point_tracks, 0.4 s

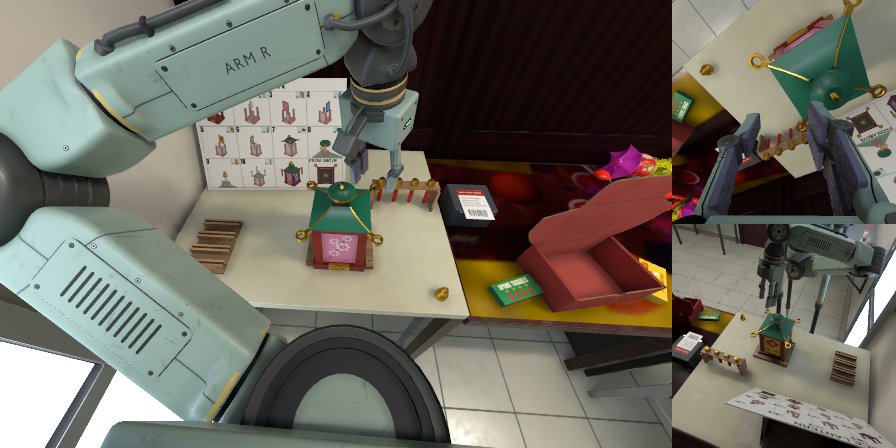R 67 -83 419, 11 49 86, -81 -45 36, 50. Base. Camera 547, 0 -63 -78
0: (376.2, 113.3, 0.316)
1: (392.0, 182.7, 0.407)
2: (356.7, 167.3, 0.432)
base: (0.000, 0.000, 0.000)

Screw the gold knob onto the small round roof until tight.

0: (437.0, 159.9, 0.327)
1: (436.1, 216.0, 0.421)
2: (395.9, 206.4, 0.435)
